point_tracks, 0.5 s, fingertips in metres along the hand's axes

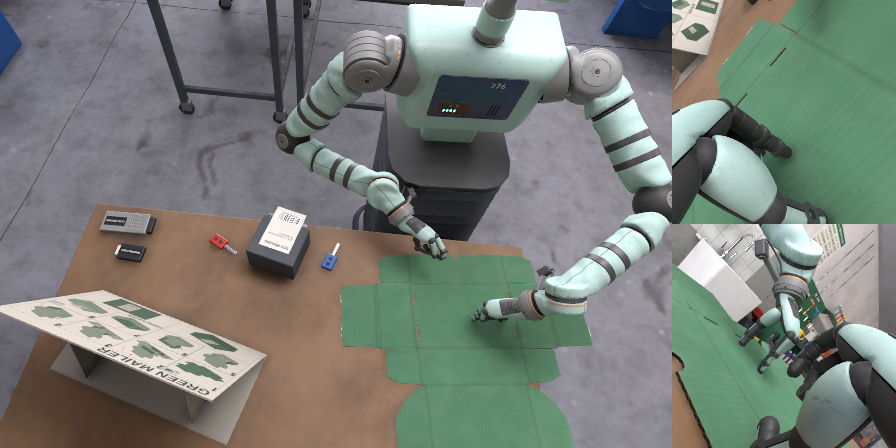R 234 81 1106, 33 81 48, 54 25 -80, 25, tips 13 14 90, 13 66 91, 5 36 62. L 354 220 1063, -5 52 86, 100 2 5, 34, tips 12 -6 106, 12 -68 108, 5 -38 53. Base. Camera 1023, 4 -51 -86
0: (419.3, 215.6, 1.049)
1: (424.8, 253.3, 1.124)
2: (437.9, 259.0, 1.088)
3 thumb: (0.013, 0.014, 0.090)
4 index: (0.013, 0.066, 0.091)
5 middle: (0.005, 0.036, 0.062)
10: (505.6, 298.0, 0.960)
11: (497.9, 317.3, 1.064)
12: (475.2, 317.1, 1.061)
13 thumb: (0.012, -0.006, 0.106)
14 index: (0.012, -0.068, 0.108)
15 middle: (0.005, -0.038, 0.053)
base: (0.000, 0.000, 0.000)

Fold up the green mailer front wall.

0: (420.3, 217.4, 1.040)
1: (425.3, 254.4, 1.118)
2: (439.1, 260.3, 1.082)
10: (504.1, 300.3, 0.970)
11: (496.6, 318.9, 1.075)
12: (474.4, 318.8, 1.072)
13 thumb: (0.013, -0.007, 0.106)
14 index: (0.013, -0.073, 0.107)
